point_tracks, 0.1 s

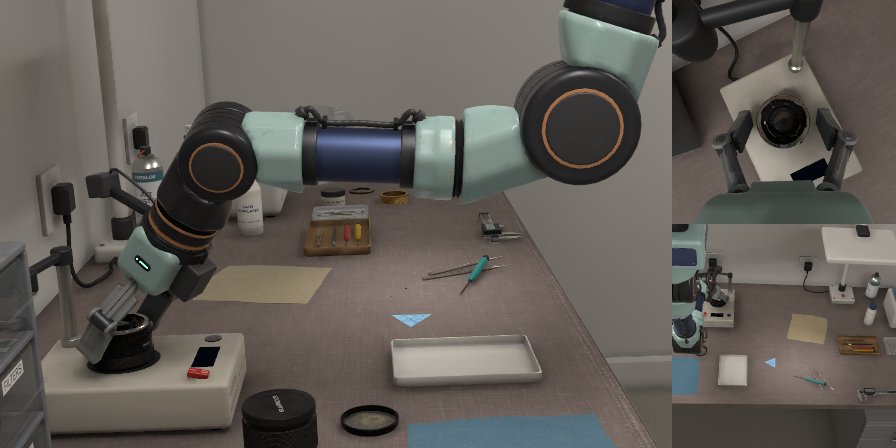R -214 109 1011, -49 75 45, 43 -24 87, 80. Base. Camera 421, -5 -97 -25
0: (169.3, 243.7, 0.957)
1: (85.9, 351.0, 0.967)
2: (148.8, 317.1, 1.055)
base: (0.000, 0.000, 0.000)

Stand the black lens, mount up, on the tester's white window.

0: (171.1, 232.5, 0.953)
1: (87.3, 340.4, 0.963)
2: (150.4, 307.3, 1.051)
